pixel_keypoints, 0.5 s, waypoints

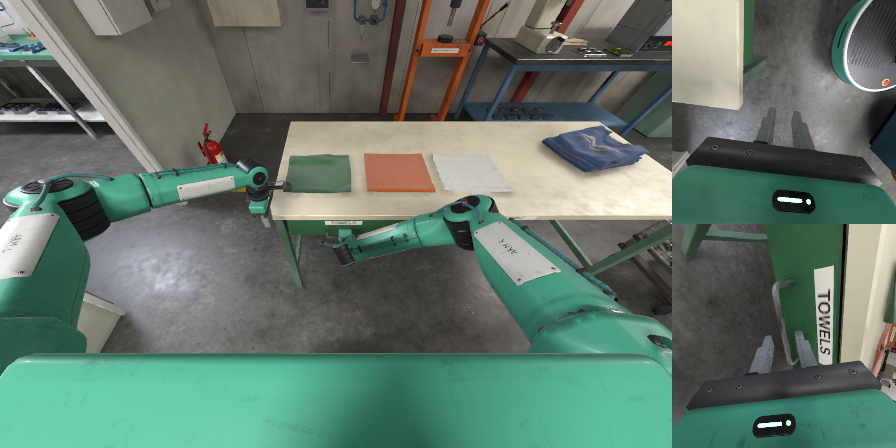R 33 62 937, 0 -13 99, 1 -99 -13, 32. L -243 -12 807, 0 66 75, 0 75 -66, 24. Base. Head 0 52. Camera 1494, 0 -62 -79

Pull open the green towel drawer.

R508526548507526542507509542 L423456500 B500500500 E501500
